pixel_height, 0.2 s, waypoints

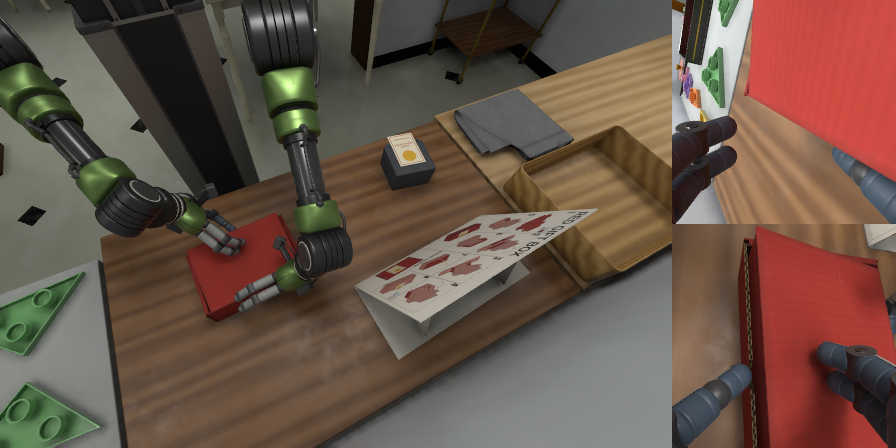R -217 636 301, 59 80 -4, 44 -37 -82, 49, tips 0 -32 145, 12 31 146, -12 37 147. L -150 647 163, -79 55 -28, 41 81 42, 66, tips 0 43 145, 12 -41 147, -12 -41 147. Base. Camera 736, 3 88 47, 100 -3 0

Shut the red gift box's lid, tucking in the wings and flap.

R234237082502500502501t500497500i500502500m500494499 L255297089500500500501t500500500m500500500 B500500500
